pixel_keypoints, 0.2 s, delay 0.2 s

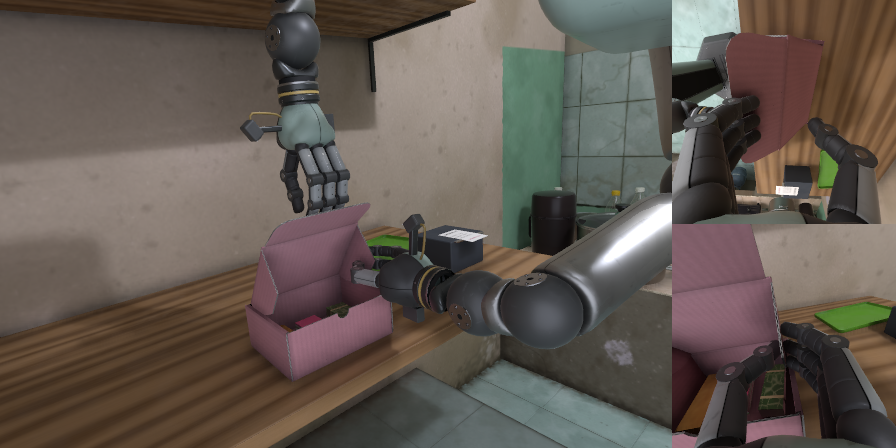R 49 70 677, -52 -10 84, 85 -13 51, 0, tips 0 -10 144, 23 5 145, 0 5 147, -23 7 146. L -38 -29 612, 9 97 21, -59 -12 80, 56, tips 0 38 145, 23 -36 146, 0 -36 146, -23 -35 147. Base. Camera 332, -9 -97 -22

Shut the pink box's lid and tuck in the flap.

R577583500523561500533558500t500508496i500498499m500494497r500494497 L469391512467507503496512495t500500500i500500500m500500500r500499500 B500500500
